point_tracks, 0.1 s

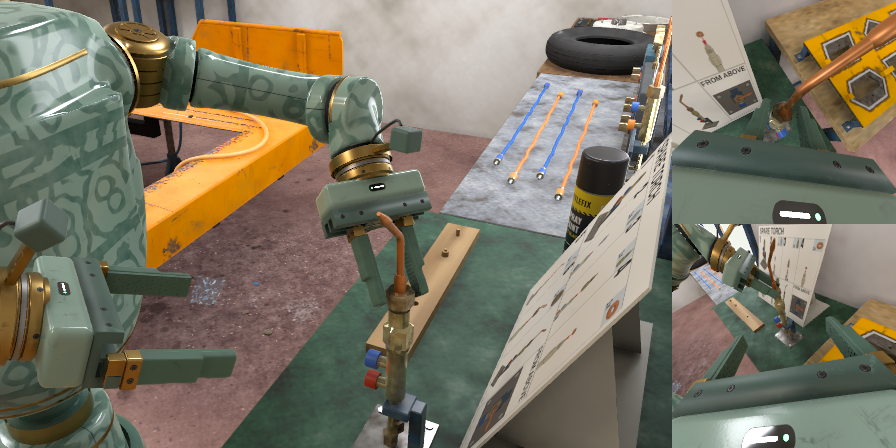R -118 80 514, 82 11 56, 47 42 -78, 110. L 65 68 645, 26 94 -23, -93 18 -32, 37. Base. Camera 602, -1 -88 -48
0: (36.6, 315.6, 0.448)
1: (173.2, 281.1, 0.565)
2: (219.0, 366.0, 0.464)
10: (365.7, 182.5, 0.673)
11: (372.4, 294.2, 0.636)
12: (421.3, 282.4, 0.655)
base: (0.000, 0.000, 0.000)

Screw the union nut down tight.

0: (36.3, 316.2, 0.447)
1: (173.1, 281.6, 0.565)
2: (218.9, 366.8, 0.463)
10: (339.2, 190.9, 0.655)
11: (379.5, 300.6, 0.626)
12: (414.0, 278.1, 0.662)
